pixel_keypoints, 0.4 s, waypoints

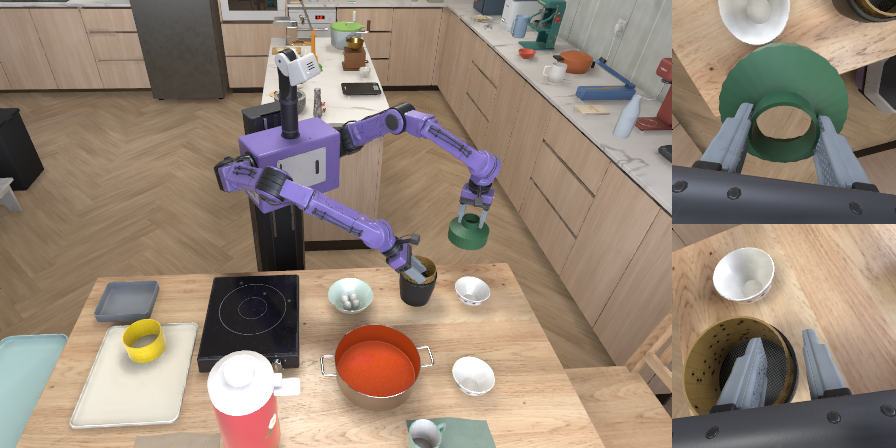R 267 158 1426, 70 63 35, -16 61 -78, 36. L 445 -12 1488, -1 79 61, -89 -29 35, 57. Base. Camera 1158, 1 -79 -62

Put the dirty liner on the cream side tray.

R558546508583571508583589508 L640448500623488499643497501
